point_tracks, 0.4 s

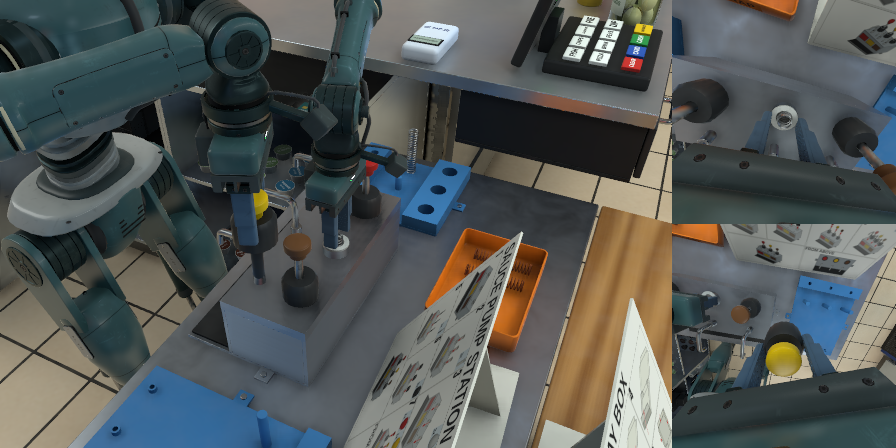R -94 -8 698, 1 78 62, -5 62 -78, 51. L 2 11 945, 1 78 63, -42 58 -70, 34. Base. Camera 1567, -1 -77 -63
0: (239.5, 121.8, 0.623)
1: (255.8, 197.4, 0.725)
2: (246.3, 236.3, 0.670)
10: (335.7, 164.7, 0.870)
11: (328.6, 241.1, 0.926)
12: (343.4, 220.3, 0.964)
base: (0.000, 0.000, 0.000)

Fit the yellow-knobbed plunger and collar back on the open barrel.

0: (258.9, 105.0, 0.648)
1: (270.1, 182.3, 0.747)
2: (266.3, 214.1, 0.698)
10: (343.5, 110.0, 0.842)
11: (335.7, 192.2, 0.899)
12: (350.6, 172.7, 0.937)
